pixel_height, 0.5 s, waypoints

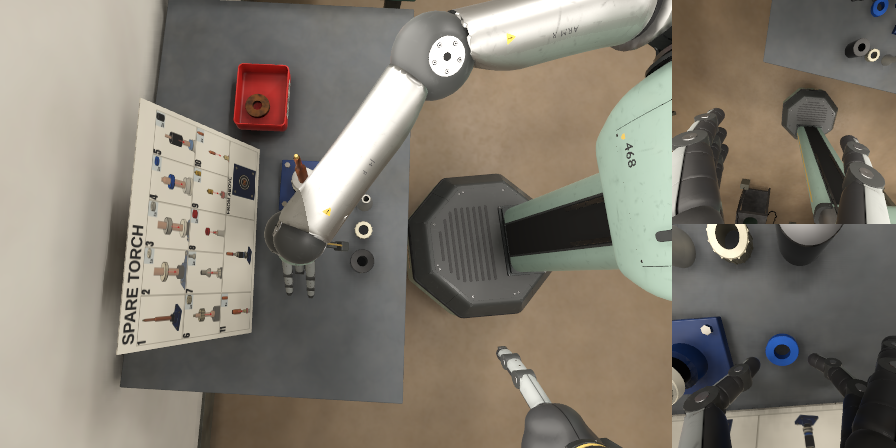R -73 834 70, 1 100 1, -5 1 -100, 55, tips 0 -37 145, 23 102 129, 0 35 147, -23 99 132. L 233 535 -179, 0 100 0, -9 0 100, 126, tips 0 76 145, 23 -74 147, 0 -74 147, -23 -74 147. Base. Camera 880, 0 99 14, 100 0 0

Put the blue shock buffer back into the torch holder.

R304245018500500500486t500508500i500500500m500491500r500503497 L514414345500500500500 B500500500
